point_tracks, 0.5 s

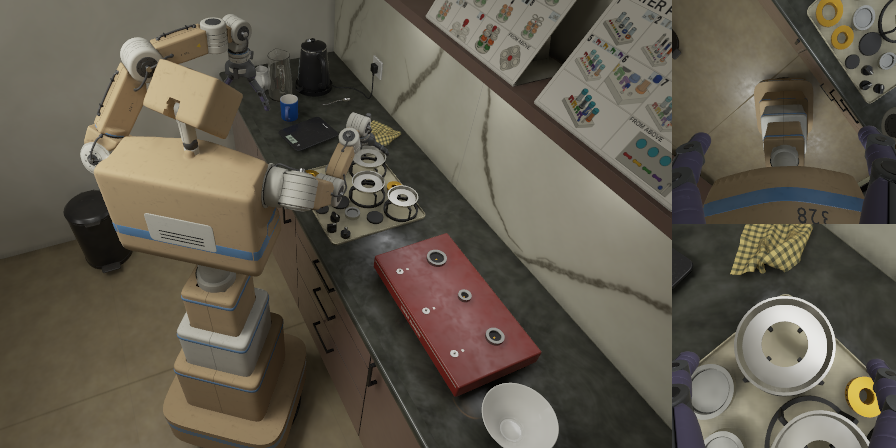R 118 -291 1949, 18 20 96, 93 28 -23, 126, tips 0 -82 142, 0 81 143. L -285 -375 1579, -3 70 72, 97 19 -14, 126, tips 0 75 146, 0 -74 147. Base. Camera 1333, 3 -70 -72
0: (361.8, 135.7, 1.834)
1: (347.9, 142.4, 1.966)
2: (384.1, 151.7, 1.933)
3: (0.000, -0.082, 0.142)
4: (0.000, 0.081, 0.143)
10: (239.1, 66.5, 1.493)
11: (265.5, 105.7, 1.569)
12: (220.9, 98.4, 1.589)
13: (0.000, 0.075, 0.146)
14: (0.000, -0.074, 0.147)
base: (0.000, 0.000, 0.000)

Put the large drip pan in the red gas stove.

0: (364.8, 135.8, 1.870)
1: (350.4, 142.3, 2.002)
2: (386.2, 151.1, 1.971)
3: (0.000, -0.081, 0.142)
4: (0.000, 0.081, 0.142)
10: (239.1, 66.5, 1.493)
11: (265.6, 105.7, 1.569)
12: (220.9, 98.4, 1.590)
